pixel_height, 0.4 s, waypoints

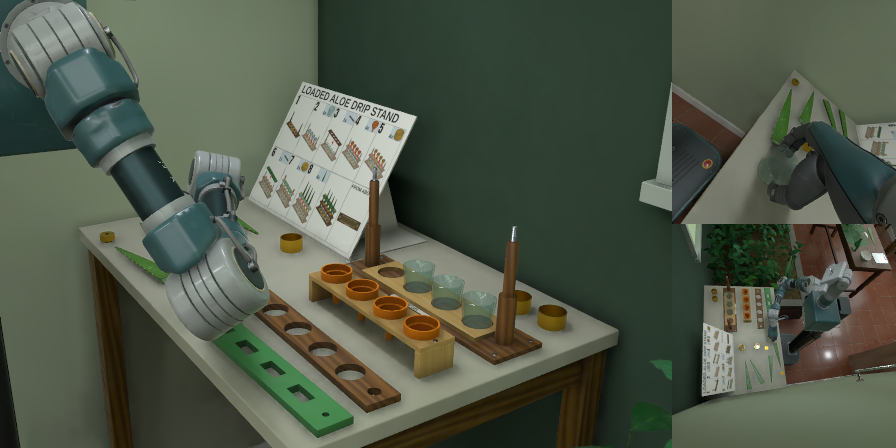R -254 555 1245, 0 100 -1, -55 1 83, 46, tips 15 15 124, 24 77 125, 6 76 125, -10 40 64, -21 39 57. Base. Camera 595, 0 35 94, 100 -1 0

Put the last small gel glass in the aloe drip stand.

R187255067500501500485t501511498i499495499m500493499r500500495l501501497 B500500500
